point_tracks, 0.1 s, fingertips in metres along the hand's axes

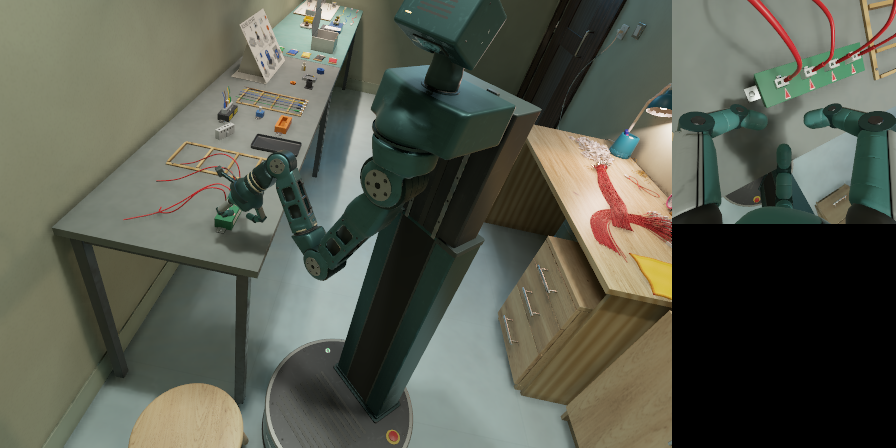R -277 -37 1166, -36 39 85, 82 -30 49, 44, tips 0 -29 137, 29 16 137, -25 14 137. Base. Camera 1620, 16 -77 -62
0: (246.6, 191.1, 1.064)
1: (228.8, 213.3, 1.150)
2: (249.5, 207.0, 1.181)
3 thumb: (0.000, -0.029, 0.137)
4 index: (0.029, 0.016, 0.137)
5 middle: (-0.025, 0.014, 0.137)
base: (0.000, 0.000, 0.000)

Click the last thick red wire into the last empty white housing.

0: (252.7, 195.4, 1.047)
1: (232.7, 214.4, 1.135)
2: (255.0, 207.6, 1.168)
3 thumb: (0.000, -0.033, 0.138)
4 index: (0.029, 0.016, 0.138)
5 middle: (-0.029, 0.016, 0.138)
